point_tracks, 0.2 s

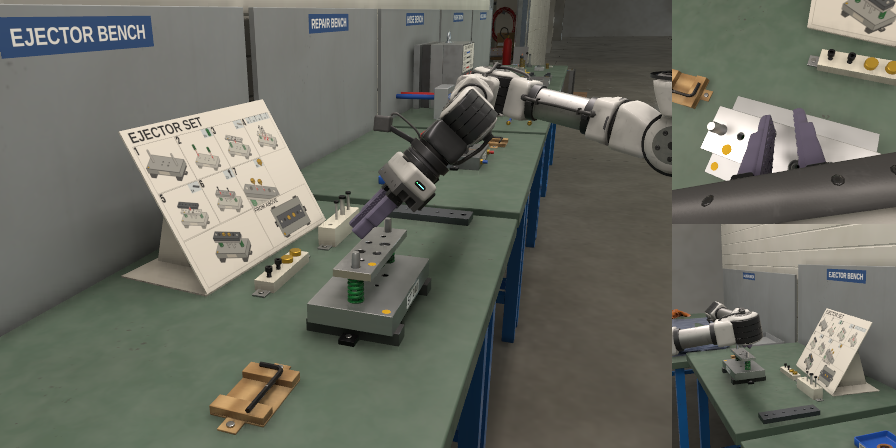R 37 3 915, -69 70 16, -12 -33 94, 20. Base. Camera 435, -2 -95 -32
0: (416.4, 167.9, 0.895)
1: (361.7, 229.4, 0.896)
2: (357.5, 220.4, 0.934)
base: (0.000, 0.000, 0.000)

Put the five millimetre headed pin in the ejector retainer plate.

0: (412.0, 160.6, 0.942)
1: (359.3, 218.5, 0.947)
2: (356.9, 210.4, 0.985)
